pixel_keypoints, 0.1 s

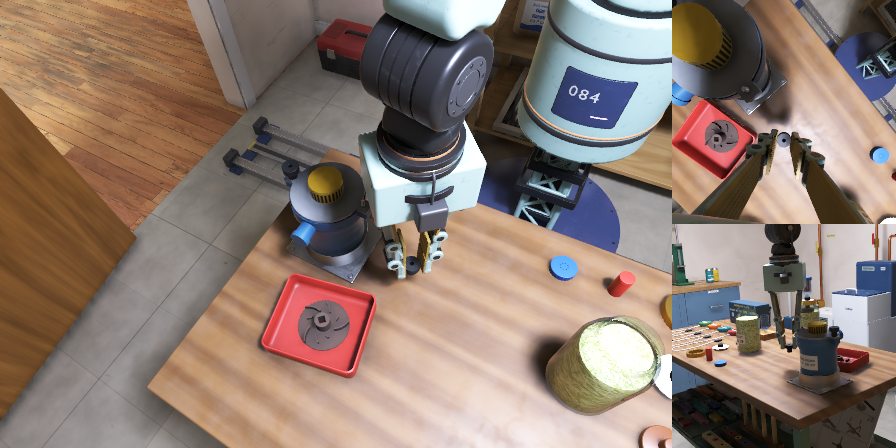R 114 53 662, 11 56 82, 98 -21 1, 25. Camera 1481, -11 -55 -83

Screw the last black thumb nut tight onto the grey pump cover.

R576455453566535459578526464
